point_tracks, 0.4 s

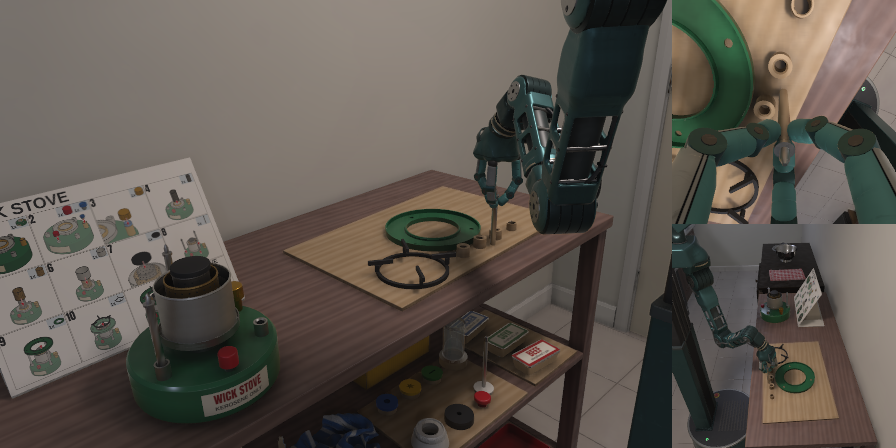R 343 -53 1211, 6 92 38, 53 29 -80, 8, tips 0 -12 152, 11 6 152, -10 6 152. Base. Camera 557, -6 -92 -39
0: (496.9, 144.1, 1.166)
1: (489.4, 196.8, 1.222)
2: (499.0, 200.1, 1.200)
3: (0.000, -0.012, 0.152)
4: (0.011, 0.006, 0.152)
5: (-0.010, 0.006, 0.152)
base: (0.000, 0.000, 0.000)

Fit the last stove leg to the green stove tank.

0: (497.0, 133.7, 1.155)
1: (490.2, 187.7, 1.209)
2: (497.3, 190.0, 1.193)
3: (0.000, -0.002, 0.146)
4: (-0.004, -0.001, 0.144)
5: (0.004, -0.003, 0.143)
